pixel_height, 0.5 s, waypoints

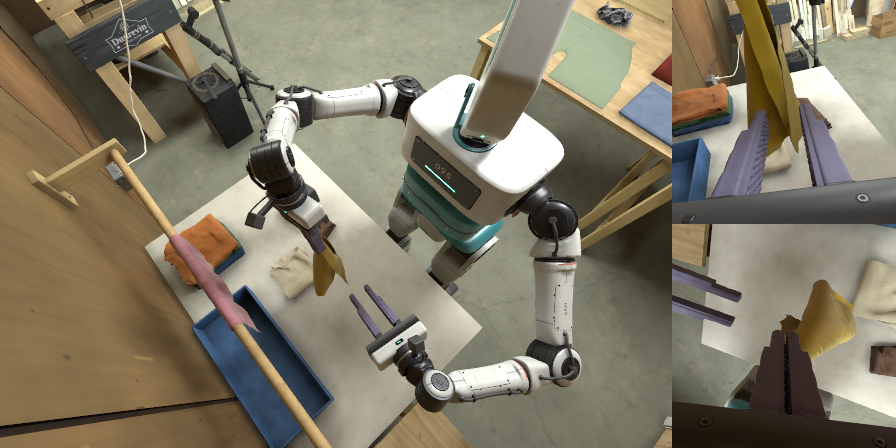R -67 716 278, 22 95 -22, -68 31 67, 2. L 30 829 194, -51 31 80, 84 0 54, 31. Base. Camera 1152, -3 91 42, 100 4 0

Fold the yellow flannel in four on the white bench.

R317245437500500500502 L357284338500500500499 B500500500
